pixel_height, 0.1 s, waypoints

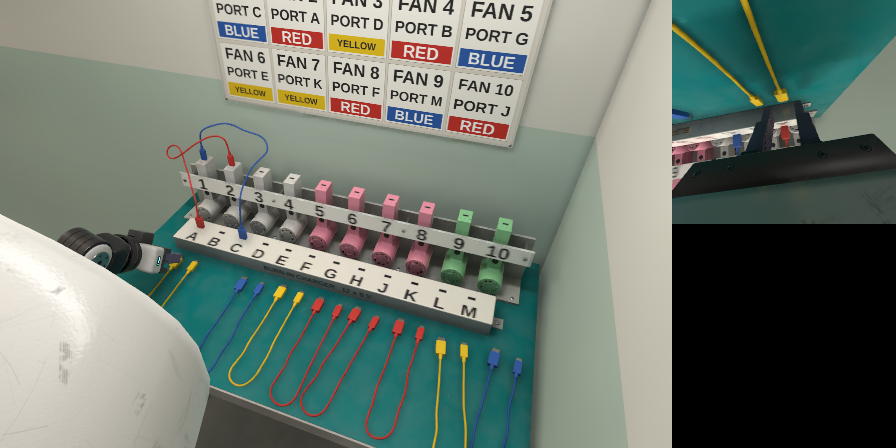R -359 650 665, 22 70 68, -95 0 31, 30. Base. Camera 691, -1 65 76, 100 1 0

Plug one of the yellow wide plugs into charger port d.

R172259018501500501500 B500500500
